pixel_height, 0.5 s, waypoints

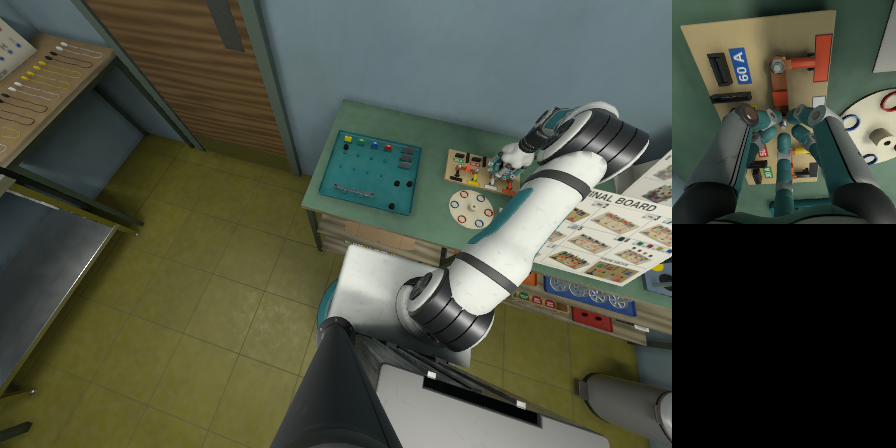R 647 764 518, 0 100 0, -97 0 -25, 20, tips 0 -18 147, 17 -5 147, 10 15 147, -10 14 146, -17 -5 147. Base. Camera 818, 0 93 36, 100 0 0

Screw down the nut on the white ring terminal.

R495172046500459500500t500500500i500500499m501500500r500500500l500500500 B500500500
